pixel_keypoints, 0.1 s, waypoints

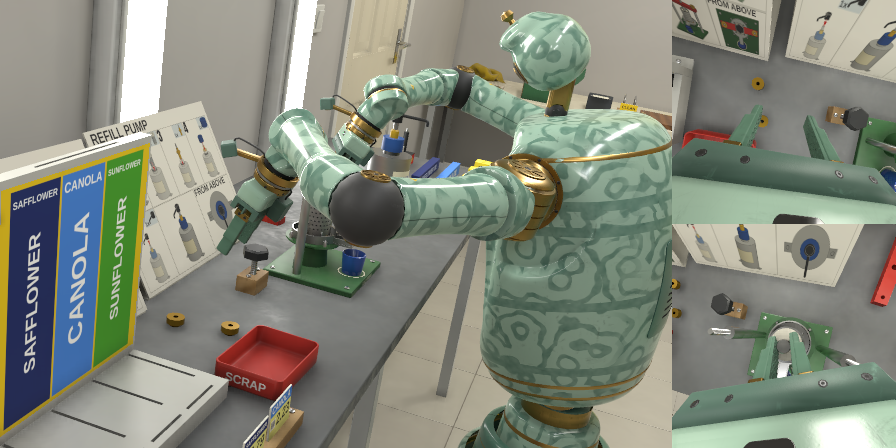R -29 -79 1671, -60 77 21, -10 -33 94, 17. L -165 27 1390, -52 75 41, 34 -25 90, 58. Base. Camera 639, 15 -94 -32

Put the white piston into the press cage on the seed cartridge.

R521369501485445503484439498 L433438500 B500499500
